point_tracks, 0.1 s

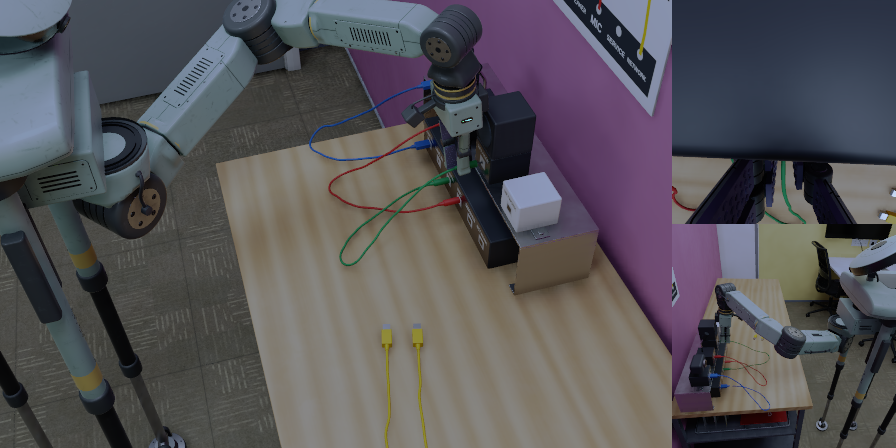R 204 -103 1391, 16 67 72, 28 67 -68, 11. Base. Camera 1081, -6 -70 -71
0: (455.3, 103.3, 1.304)
1: (456.1, 154.2, 1.401)
2: (463.3, 165.9, 1.380)
base: (0.000, 0.000, 0.000)

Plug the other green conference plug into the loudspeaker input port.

0: (457.0, 103.0, 1.304)
1: (459.2, 155.9, 1.398)
2: (463.9, 163.5, 1.384)
